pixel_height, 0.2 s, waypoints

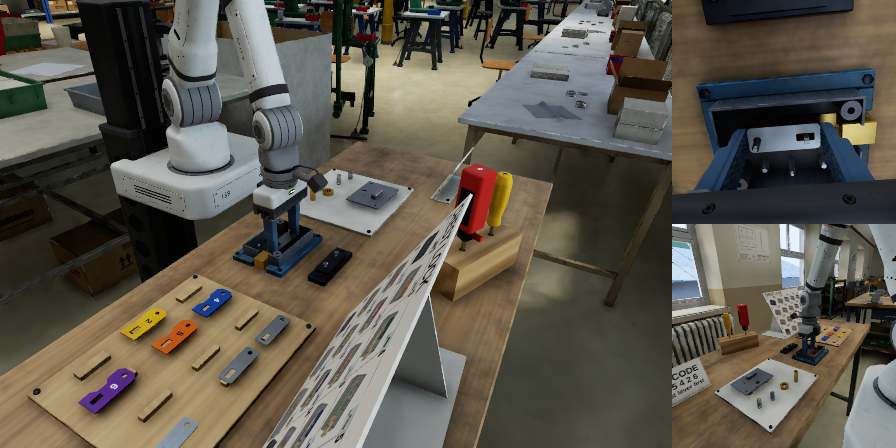R -93 467 717, 1 100 0, -49 0 -87, 62. Base. Camera 490, 1 52 86, 100 -2 0

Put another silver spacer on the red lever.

R283238019500500500492
